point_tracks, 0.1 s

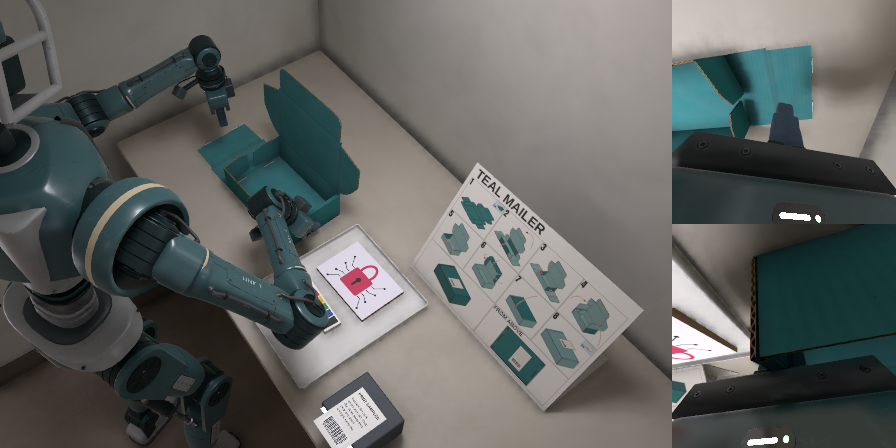R -56 -1 1486, 44 19 88, -63 -62 46, 9. L -288 -262 1584, 6 62 78, -30 -74 60, 0. Base. Camera 1234, -2 -59 -81
0: (285.7, 212.3, 1.381)
1: (315.1, 226.5, 1.480)
2: (307.6, 218.9, 1.493)
10: (211.8, 82.3, 1.490)
11: (221.1, 117.3, 1.590)
12: (222.6, 122.3, 1.578)
base: (0.000, 0.000, 0.000)

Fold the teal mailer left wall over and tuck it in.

0: (286.7, 216.1, 1.386)
1: (316.1, 229.1, 1.485)
2: (309.8, 222.8, 1.496)
10: (212.2, 82.4, 1.490)
11: (221.4, 117.4, 1.590)
12: (222.9, 122.4, 1.578)
